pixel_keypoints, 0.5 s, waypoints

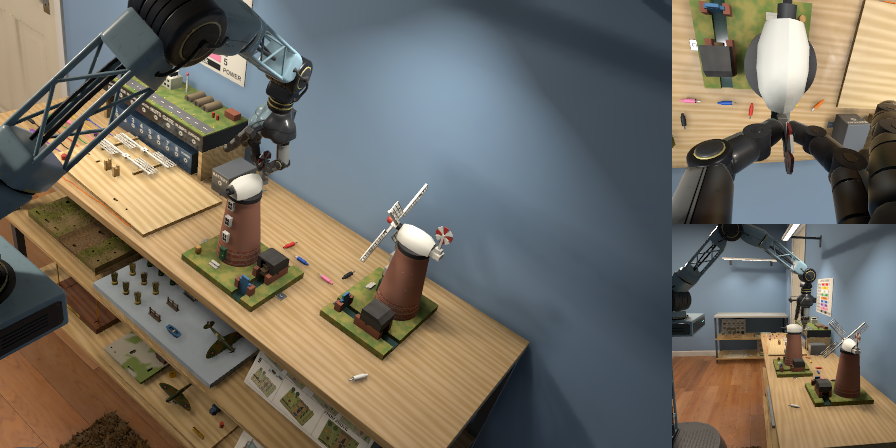R -182 -148 1563, -28 72 64, -74 -59 34, 0, tips 0 -13 174, 30 103 173, 0 10 177, -30 99 175. Base. Camera 1106, 18 -79 -58

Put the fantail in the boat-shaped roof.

R437358503431420502424410504t500525487i500505496m500460474r500500500 B500500500
